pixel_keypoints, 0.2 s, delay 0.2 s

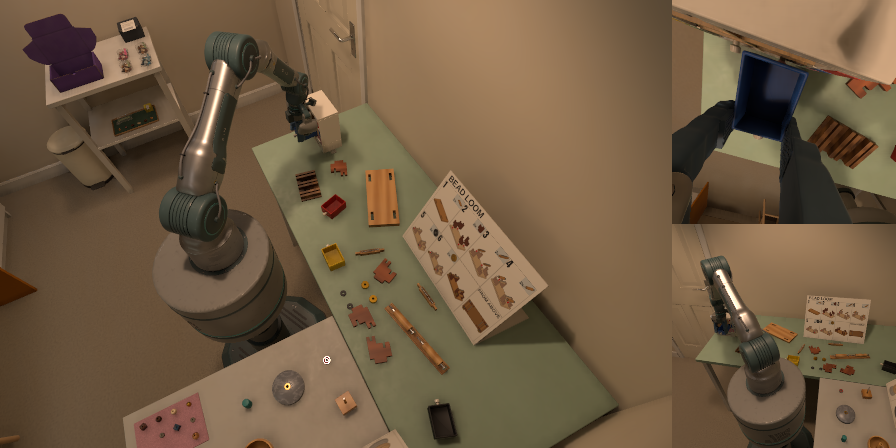R -138 -340 1526, 2 58 81, 44 73 -53, 56. Base. Camera 1164, -10 -56 -82

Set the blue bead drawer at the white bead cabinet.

R463332502464362500469377504 B500500500
